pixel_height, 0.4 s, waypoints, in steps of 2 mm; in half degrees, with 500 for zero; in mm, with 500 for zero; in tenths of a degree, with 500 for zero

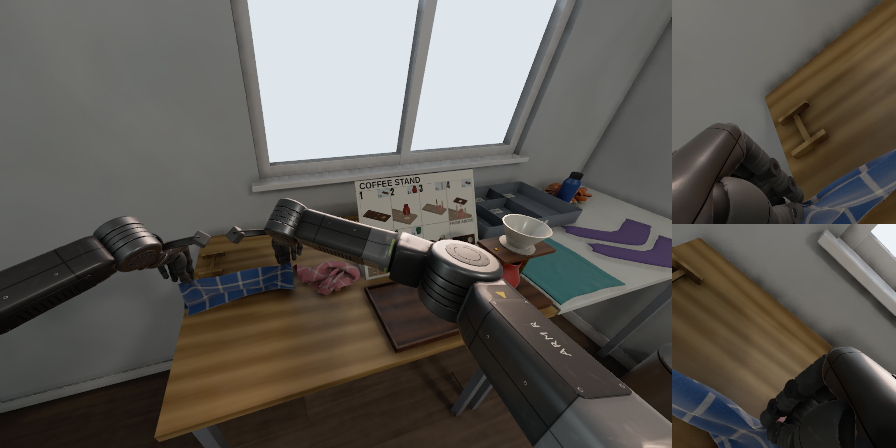R -133 451 504, -1 100 5, -28 -5 96, 0, tips 16 42 124, 26 48 125, 4 48 126, -12 47 122, -28 48 109. L -357 451 437, -2 100 4, 29 4 -96, 0, tips 16 -38 125, 22 -50 125, 4 -46 125, -12 -47 121, -28 -49 110. Base. Camera 1351, 1 55 83, 100 -1 0

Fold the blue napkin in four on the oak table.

R287287428516500506501t503528486i493488494m501490495r500500500l500501500 L187308428516500505500t502470486i496518492m501506496r500500500l500500500 B500500500
